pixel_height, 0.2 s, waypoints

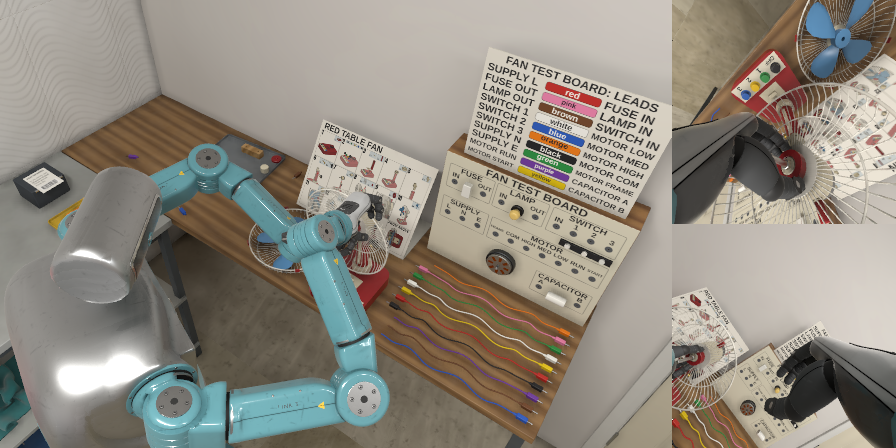R 86 811 800, 43 85 30, 38 -47 79, 34, tips 15 23 125, 21 71 125, 4 71 126. L 59 1016 990, 63 -1 78, -14 -98 10, 39, tips 15 -18 124, 21 -72 126, 4 -73 125. Base. Camera 1281, 2 71 70, 100 -2 0

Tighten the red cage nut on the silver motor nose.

R368224470500500500501t500500500 L349227265528499536485t501489498i500507499m500502500 B500500500
